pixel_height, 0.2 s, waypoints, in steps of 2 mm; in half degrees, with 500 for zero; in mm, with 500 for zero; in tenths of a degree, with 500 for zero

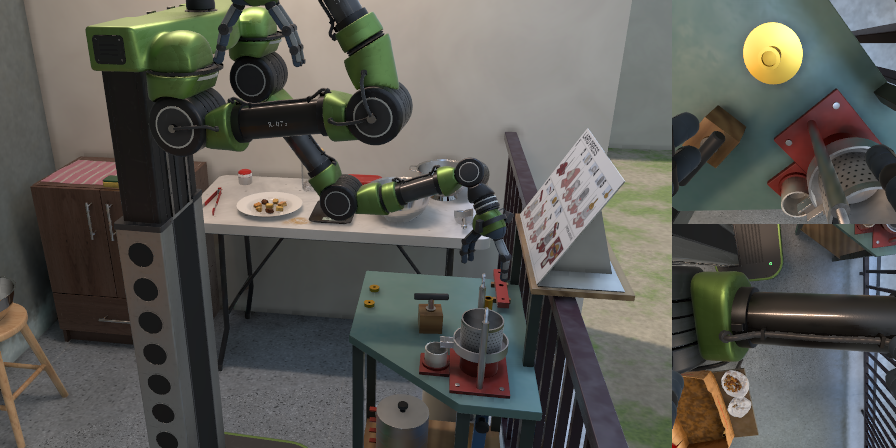R -140 192 1186, 0 100 0, 98 0 -20, 126, tips 0 -75 146, 12 74 147, -12 74 147. L 366 758 1463, -1 100 0, 56 0 -83, 106, tips 0 62 146, 12 -61 147, -12 -61 147. Base. Camera 1762, 0 40 92, 100 1 0

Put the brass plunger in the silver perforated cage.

R258055785500500500500 L487272477501492499501t500500500i500500500m500500500 B500500500
